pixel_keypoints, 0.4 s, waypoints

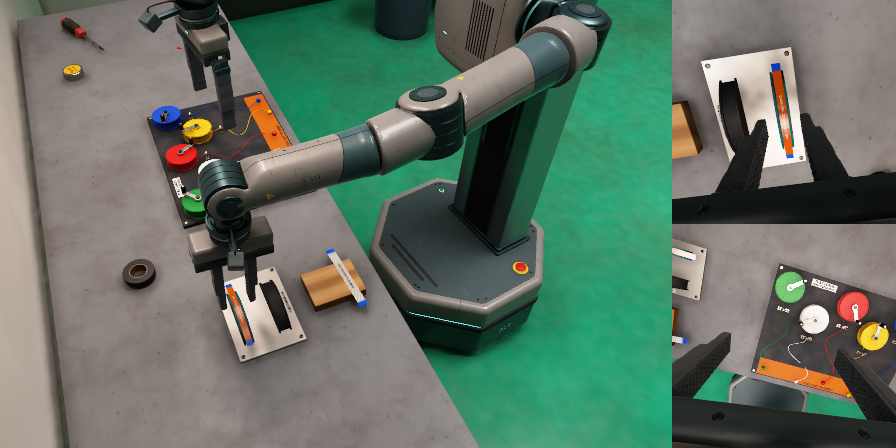R -229 -228 1127, 0 67 74, -51 -64 58, 128. L -176 128 1062, -6 69 72, -92 24 -30, 40. Camera 939, 0 -68 -74

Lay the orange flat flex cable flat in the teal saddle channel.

R367231500394349500363288500 L398496452386577456420563457
